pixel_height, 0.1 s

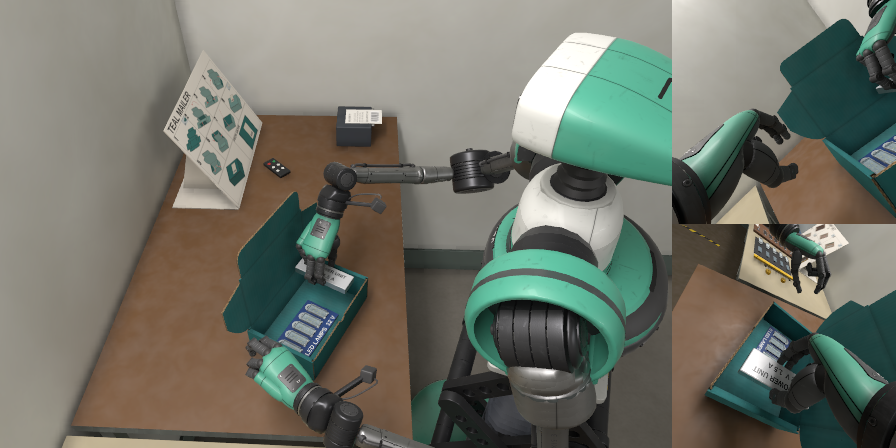R -43 918 767, 0 100 -1, -49 0 -87, 36, tips 15 18 124, 23 69 125, 6 69 126, -10 43 56, -22 42 51. L -150 889 527, -52 69 49, 52 72 -46, 39, tips 15 -20 124, 24 -74 125, 7 -74 126, -10 -40 66, -21 -39 60. Base. Camera 1028, -1 71 71, 100 2 0

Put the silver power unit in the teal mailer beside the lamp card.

R322281075500500500485t502527493i499487497m500486495r500500500l500500500 L264360138t500500500r500500500l500500500 B500500500
